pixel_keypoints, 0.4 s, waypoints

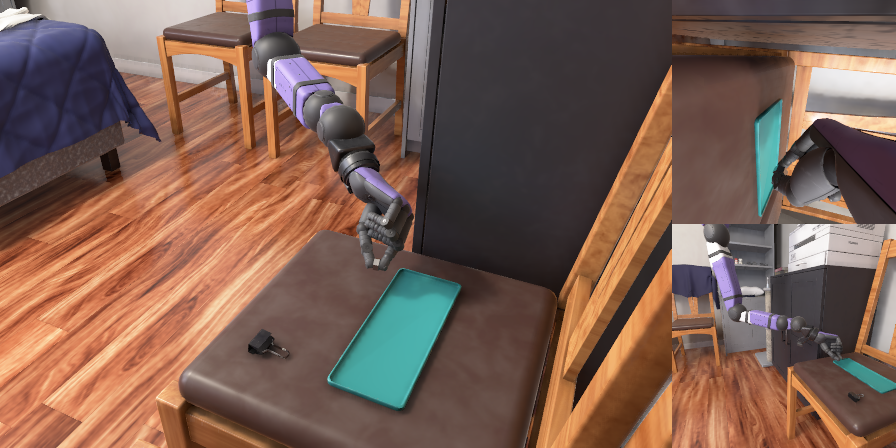R 58 53 810, -29 89 -35, 94 20 -29, 0, tips 15 43 122, 16 61 122, 6 35 79, -8 29 70, -17 31 62. Base. Camera 1002, 0 -85 -53

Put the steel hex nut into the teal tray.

R584476478567586471580590474t500508497i501494499m501499498r500500497l500500500
